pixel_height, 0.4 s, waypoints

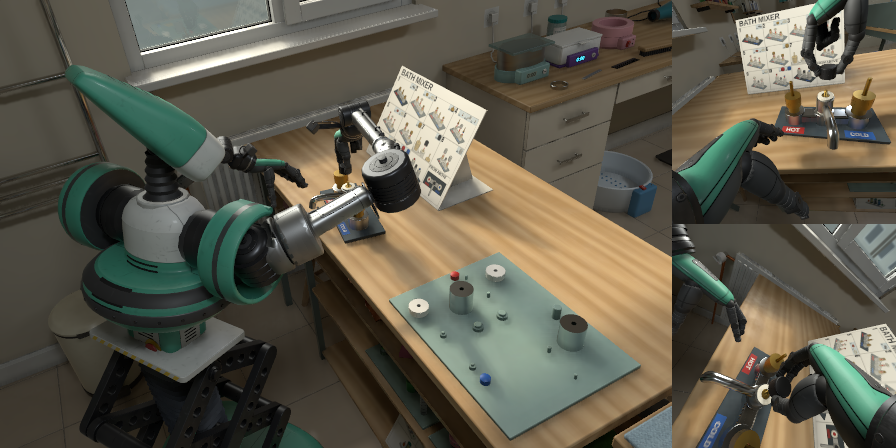R -49 769 1344, -1 100 -1, -20 1 98, 24, tips 14 27 124, 23 66 125, 6 65 125, -10 43 56, -22 42 51. L -218 855 1363, 36 89 -29, -70 5 -72, 96, tips 15 12 123, 21 -106 124, 4 -106 125, -13 -107 122, -28 -104 102. Base. Camera 927, -6 58 81, 100 10 0

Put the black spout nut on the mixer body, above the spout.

R345172136501500500485t500513497i499494499m500492497r500500500l501499501 L287192073500500500500 B500499500
